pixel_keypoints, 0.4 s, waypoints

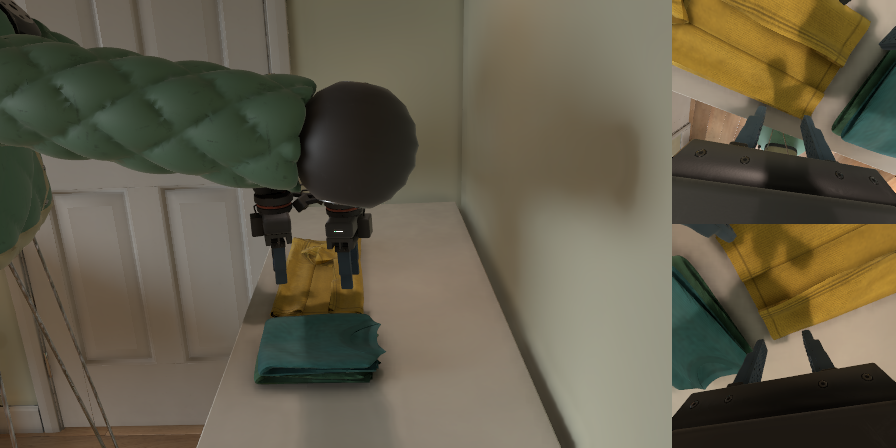R 26 92 1165, 9 93 34, 21 -36 91, 50. L -104 87 1199, 5 94 34, 16 33 -93, 50. Base. Camera 1314, -5 -94 -34

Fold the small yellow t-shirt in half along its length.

R513495507514600505516575506 L439497486443601485447576487 B500500500
